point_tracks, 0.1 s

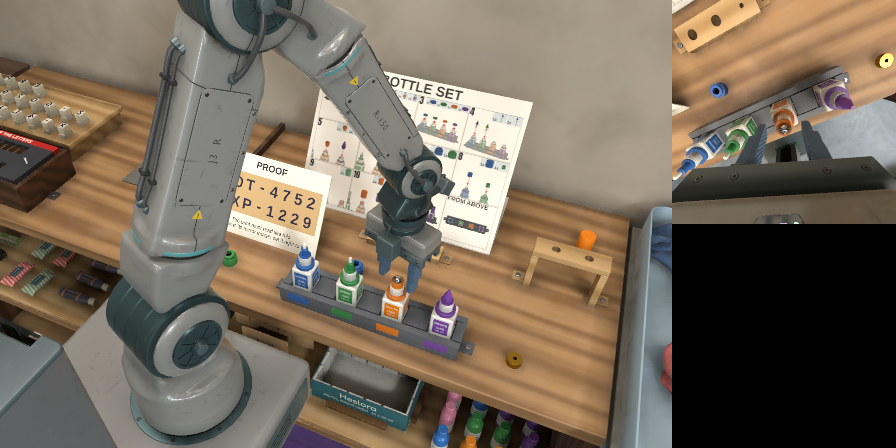R 101 84 947, 0 73 69, 73 47 -50, 46. Base. Camera 832, 0 -73 -68
0: (402.8, 221.0, 0.865)
1: (381.7, 264.4, 0.964)
2: (413.3, 285.1, 0.931)
base: (0.000, 0.000, 0.000)

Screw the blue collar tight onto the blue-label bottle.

0: (402.8, 219.7, 0.863)
1: (381.7, 263.4, 0.962)
2: (413.4, 284.0, 0.929)
